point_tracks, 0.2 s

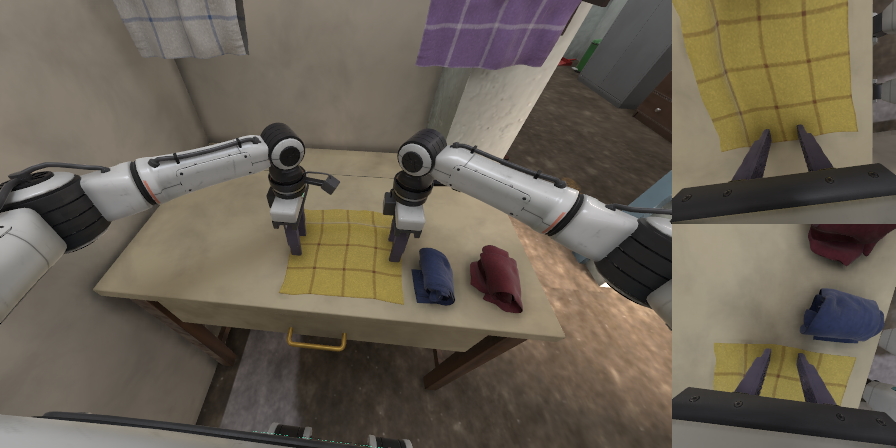R 140 55 603, 0 66 75, -11 75 -65, 48. L -91 41 616, 0 66 75, -11 75 -66, 48. Base. Head 6 49. Camera 1287, 0 -66 -75
0: (403.6, 211.2, 0.512)
1: (392.9, 235.0, 0.625)
2: (394.1, 258.1, 0.580)
10: (291.7, 204.7, 0.526)
11: (294.8, 251.3, 0.594)
12: (300.5, 229.2, 0.639)
base: (0.000, 0.000, 0.000)
head: (0.099, 0.850)

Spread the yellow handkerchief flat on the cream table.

0: (403.3, 212.7, 0.516)
1: (392.7, 236.1, 0.628)
2: (393.8, 259.1, 0.584)
10: (291.8, 206.2, 0.529)
11: (295.0, 252.3, 0.597)
12: (300.6, 230.3, 0.642)
